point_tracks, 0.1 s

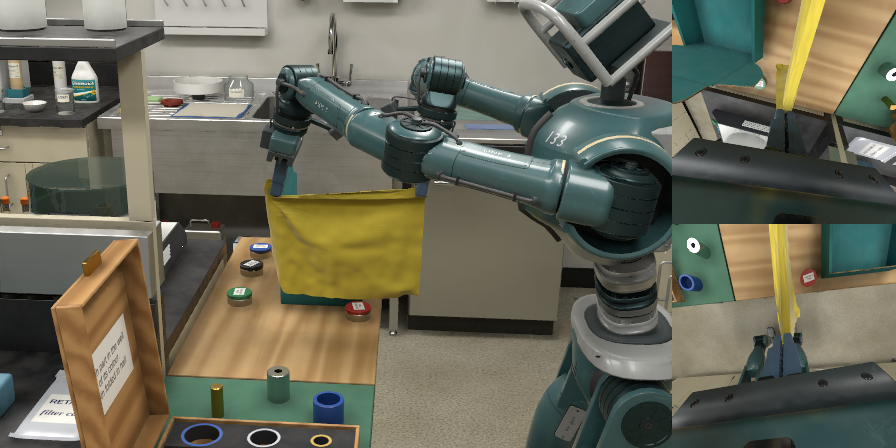R 155 -64 1587, -17 93 33, -4 -34 94, 2. L -109 -67 1615, -22 86 47, -13 45 -88, 2. Base. Camera 760, 1 -94 -33
0: (433.4, 124.2, 1.548)
1: (420.8, 189.8, 1.577)
2: (419.2, 186.2, 1.598)
10: (288.5, 128.0, 1.559)
11: (275.0, 189.3, 1.606)
12: (277.3, 184.4, 1.625)
base: (0.000, 0.000, 0.000)

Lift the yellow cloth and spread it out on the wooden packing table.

0: (434.0, 124.8, 1.548)
1: (422.3, 190.5, 1.578)
2: (420.8, 187.2, 1.596)
10: (287.1, 128.0, 1.557)
11: (272.6, 188.9, 1.604)
12: (274.7, 184.4, 1.622)
